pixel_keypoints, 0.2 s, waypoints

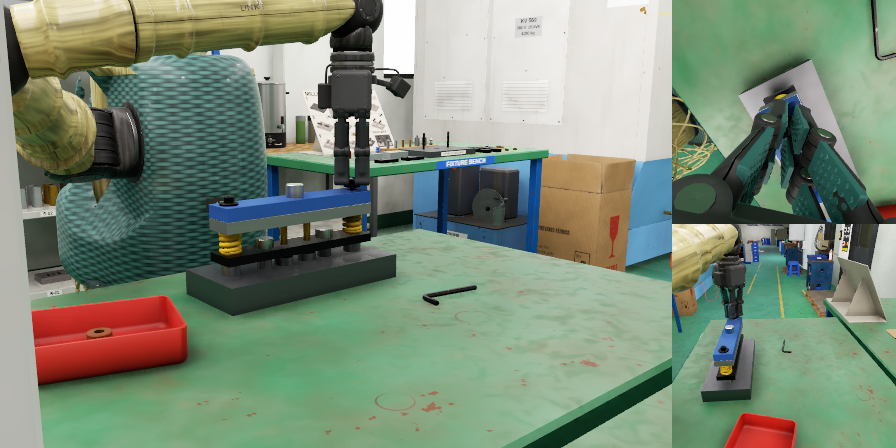R 24 -75 1009, 0 98 19, -5 19 -98, 7. Base. Camera 1125, 0 -98 -19

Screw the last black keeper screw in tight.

R515299500515421497514423504 B500500500
